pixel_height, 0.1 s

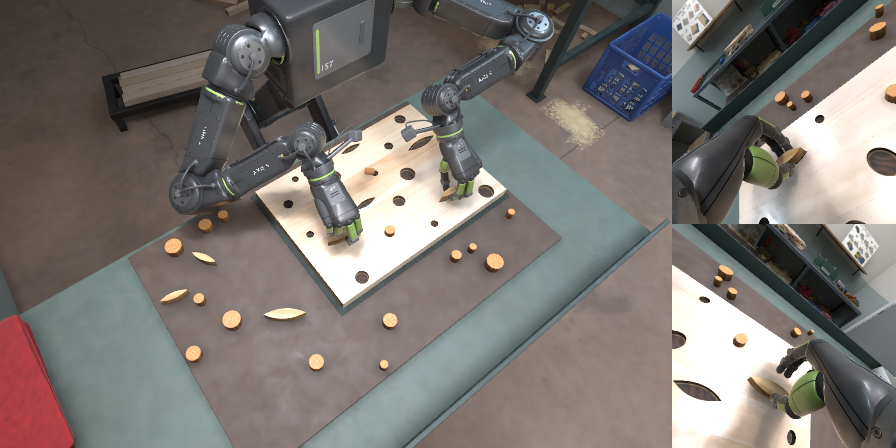R 23 861 499, 4 100 -6, 53 -7 -84, 29, tips 15 25 125, 24 69 126, 7 69 125, -10 42 58, -22 41 52. L 275 878 615, 1 100 -4, -56 4 82, 9, tips 15 -35 124, 24 -60 125, 6 -59 125, -10 -43 56, -22 -41 51. Base. Camera 937, 0 86 51, 100 0 0

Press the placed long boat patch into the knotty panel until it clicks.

R347234072497500499501t500499500i500500500m500500500r500498504l501499504 L449191055500500500491t501491498i499504498m500504498r500500500l500500500 B500500500
